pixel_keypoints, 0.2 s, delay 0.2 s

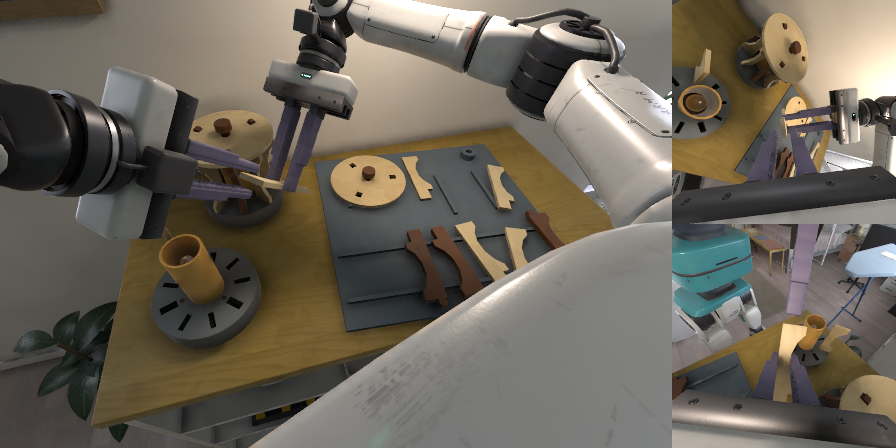R -83 -67 475, -33 93 14, -88 -36 30, 21. L -119 -58 391, 33 -2 94, 33 -93 -14, 23. Base. Head -32 50. Camera 529, 0 -64 -77

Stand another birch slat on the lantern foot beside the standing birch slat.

R470319500451436506440430493 L325407501411407501402455501 B500500500
